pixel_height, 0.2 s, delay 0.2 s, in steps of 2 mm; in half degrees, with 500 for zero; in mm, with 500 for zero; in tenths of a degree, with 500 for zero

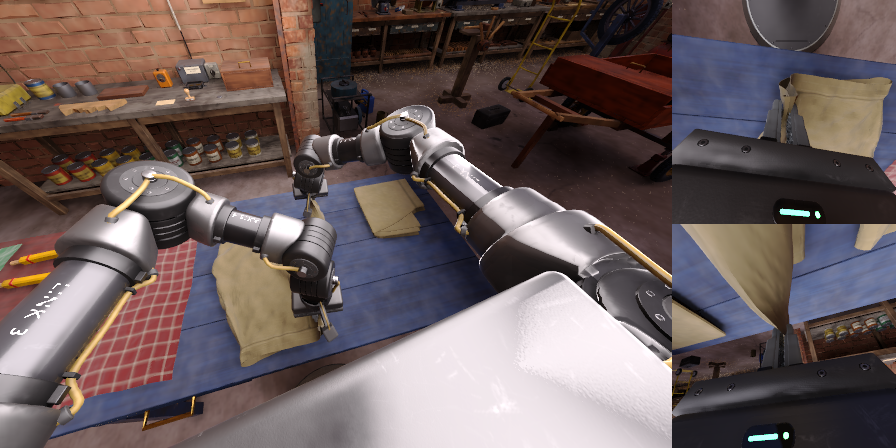R -93 582 597, -9 85 52, -99 0 -17, 4. L -43 601 178, 0 100 -5, -99 0 -14, 9. Base. Camera 1507, 0 78 63, 100 0 0

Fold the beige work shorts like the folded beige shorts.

R309196463500500500502 L318315453500500500496 B529503620
